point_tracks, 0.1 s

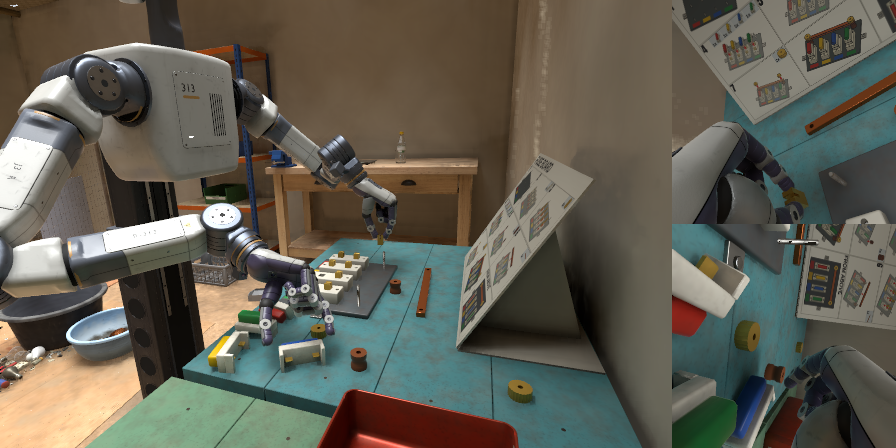R -54 160 545, 21 78 -59, 97 -10 21, 53, tips 15 0 124, 15 93 126, 6 43 74, -10 41 66, -21 39 60. L 111 23 898, 5 97 25, -98 0 19, 3, tips 15 -33 124, 16 -57 125, 6 -44 68, -10 -40 59, -21 -40 53. Base. Camera 1138, -5 -97 -25
0: (288.1, 262.8, 0.616)
1: (273.7, 334.6, 0.537)
2: (322.6, 326.7, 0.552)
3: (0.015, 0.000, 0.124)
4: (0.015, 0.093, 0.126)
5: (0.006, 0.043, 0.074)
6: (-0.010, 0.041, 0.066)
7: (-0.021, 0.039, 0.060)
10: (379.1, 183.8, 0.867)
11: (375.4, 232.4, 0.900)
12: (384.7, 232.4, 0.895)
13: (0.015, -0.033, 0.124)
14: (0.016, -0.057, 0.125)
15: (0.006, -0.044, 0.068)
16: (-0.010, -0.040, 0.059)
17: (-0.021, -0.040, 0.053)
base: (0.000, 0.000, 0.000)

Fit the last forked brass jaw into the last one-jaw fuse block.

0: (288.1, 262.9, 0.616)
1: (273.9, 334.6, 0.537)
2: (322.5, 326.8, 0.553)
10: (366.8, 182.4, 0.839)
11: (364.1, 232.1, 0.874)
12: (371.6, 233.1, 0.864)
13: (0.016, -0.042, 0.121)
14: (0.017, -0.049, 0.122)
15: (0.006, -0.044, 0.066)
16: (-0.010, -0.041, 0.058)
